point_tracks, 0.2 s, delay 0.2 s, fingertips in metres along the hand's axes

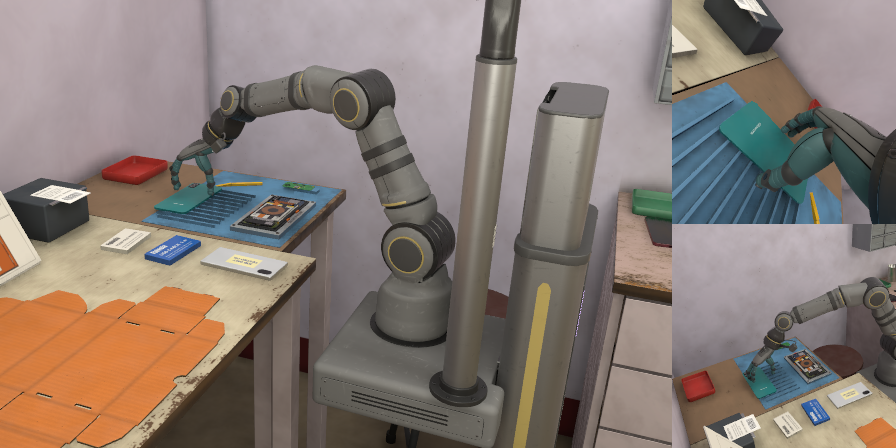R -296 -76 1549, -3 91 42, -94 -17 30, 67, tips 13 1 104, 17 78 105, 3 83 105. Base. Camera 581, 3 -92 -39
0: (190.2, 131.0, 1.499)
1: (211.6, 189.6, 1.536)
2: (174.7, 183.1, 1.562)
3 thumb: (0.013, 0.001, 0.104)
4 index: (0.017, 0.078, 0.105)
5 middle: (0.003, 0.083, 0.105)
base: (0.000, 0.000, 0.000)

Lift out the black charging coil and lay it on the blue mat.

0: (239.6, 135.5, 1.463)
1: (255.0, 194.7, 1.503)
2: (226.5, 189.7, 1.522)
3 thumb: (0.013, 0.012, 0.104)
4 index: (0.018, 0.067, 0.105)
5 middle: (0.003, 0.070, 0.105)
